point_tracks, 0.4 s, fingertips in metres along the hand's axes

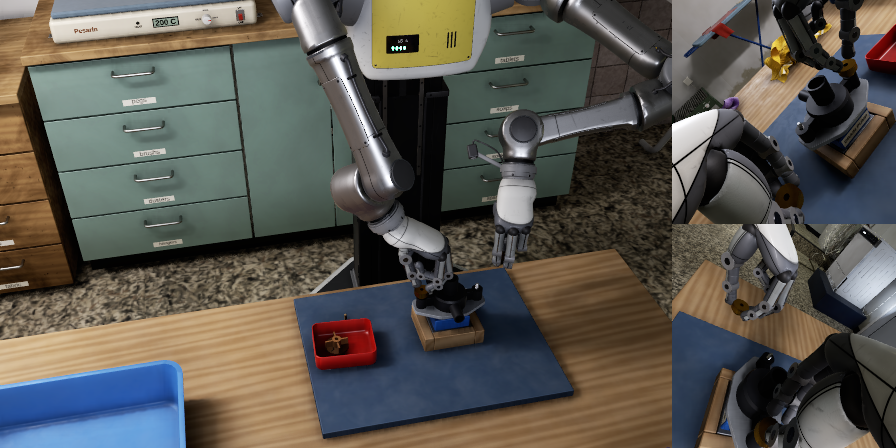R 156 101 1394, 4 81 59, 99 6 -15, 7, tips 17 39 134, 26 62 135, 7 62 135, -11 43 71. L 313 58 1477, 3 81 59, 15 -59 79, 17, tips 16 -33 134, 26 -66 135, 7 -66 135, -11 -47 60. Base. Camera 1061, -3 -80 -59
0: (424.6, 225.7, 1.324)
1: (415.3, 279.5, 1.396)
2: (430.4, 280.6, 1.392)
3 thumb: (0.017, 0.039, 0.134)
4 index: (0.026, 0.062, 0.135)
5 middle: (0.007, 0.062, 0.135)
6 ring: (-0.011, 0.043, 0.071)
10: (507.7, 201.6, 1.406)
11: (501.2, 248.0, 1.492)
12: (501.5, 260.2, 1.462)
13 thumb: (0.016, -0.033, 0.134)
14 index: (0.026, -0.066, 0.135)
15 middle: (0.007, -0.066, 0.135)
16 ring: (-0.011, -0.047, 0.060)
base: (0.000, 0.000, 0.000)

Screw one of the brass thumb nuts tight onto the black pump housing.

0: (424.7, 228.8, 1.326)
1: (416.3, 285.8, 1.391)
2: (427.6, 279.8, 1.403)
5 middle: (0.007, 0.062, 0.136)
10: (507.4, 201.9, 1.405)
11: (500.9, 250.6, 1.485)
12: (501.1, 258.0, 1.468)
13 thumb: (0.008, -0.061, 0.123)
14 index: (0.023, -0.050, 0.129)
15 middle: (0.006, -0.055, 0.130)
base: (0.000, 0.000, 0.001)
